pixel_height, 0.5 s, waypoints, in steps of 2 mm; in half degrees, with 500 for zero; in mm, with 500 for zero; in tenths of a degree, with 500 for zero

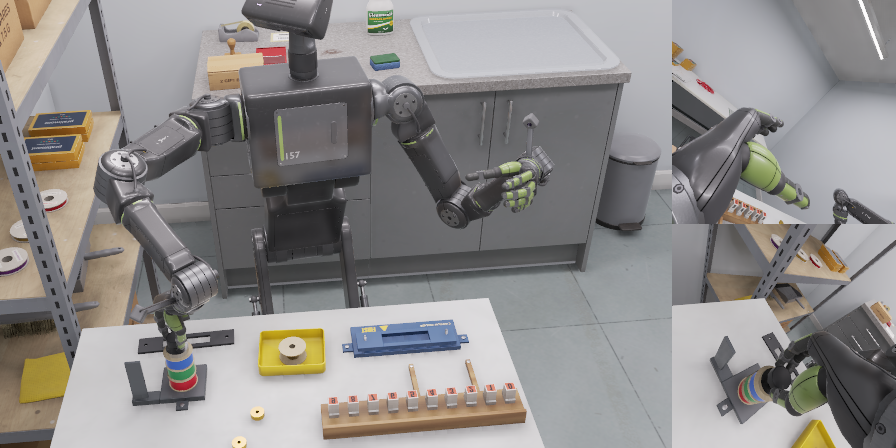R -342 1035 1092, -1 100 0, -59 -1 80, 26, tips 15 26 124, 25 68 125, 5 67 125, -10 41 57, -21 41 52. L 275 796 1252, -90 -9 -42, -43 29 85, 96, tips 15 12 123, 21 -106 124, 4 -106 125, -13 -107 122, -28 -104 102. Base. Camera 2023, -2 58 82, 100 3 0

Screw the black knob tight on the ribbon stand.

R174337493499627500485t506537484i496479493m500483493r499501499l500501499 L488182613500500500500 B500500500
